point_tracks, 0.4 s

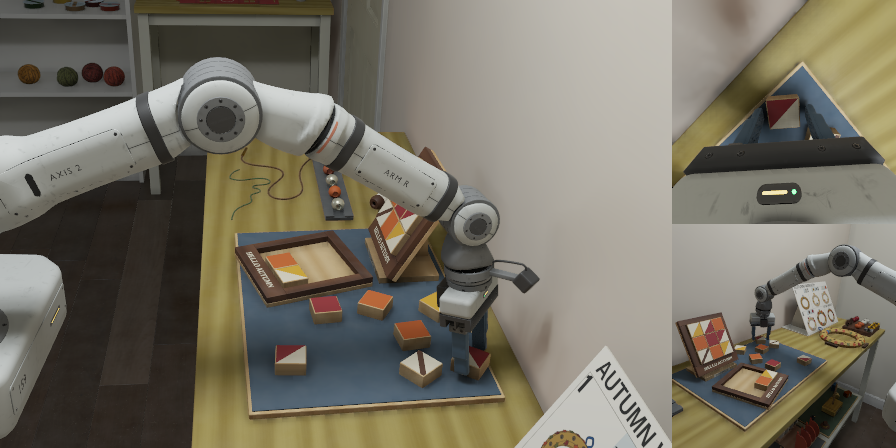R 200 192 1226, 8 91 41, -50 40 -77, 60. Base. Camera 780, 4 -88 -47
0: (468.3, 281.2, 1.176)
1: (479.5, 338.8, 1.257)
2: (459.5, 366.7, 1.195)
base: (0.000, 0.000, 0.000)

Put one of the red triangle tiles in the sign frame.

0: (468.2, 281.1, 1.176)
1: (476.8, 342.5, 1.248)
2: (462.5, 362.4, 1.204)
